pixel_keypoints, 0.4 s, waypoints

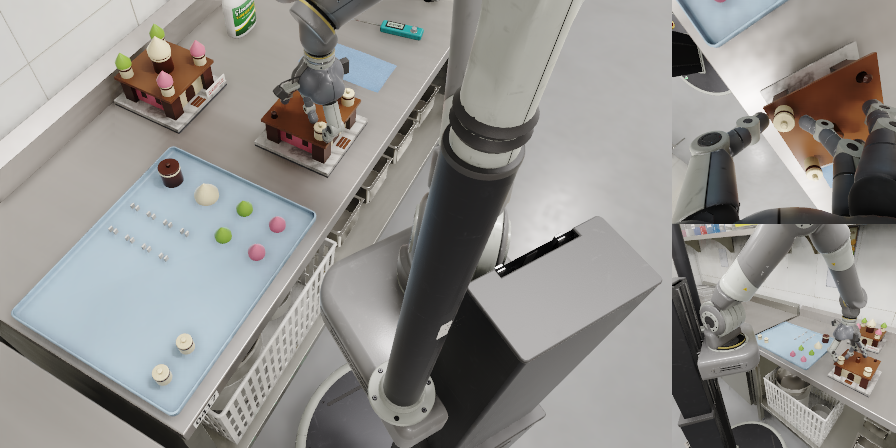R -34 -217 1243, -1 56 83, -51 -72 48, 40, tips 0 -32 176, 30 107 169, 0 31 178, -30 110 168. Base. Camera 1031, 1 -56 -83

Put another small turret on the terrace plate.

R469288446478369449464339453t500498500i500517488m500501500r500513490 B500500500
